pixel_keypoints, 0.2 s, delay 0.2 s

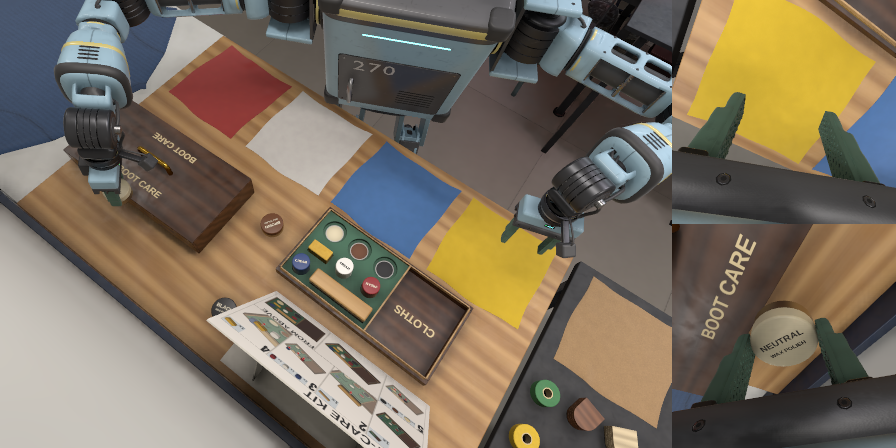R -476 -77 912, -25 43 87, 16 90 -40, 54. L 392 38 875, -8 49 87, -94 -31 9, 67. Base. Camera 969, 6 -42 -91

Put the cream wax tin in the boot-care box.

R316404491323430491322471493 L716481500 B500500500
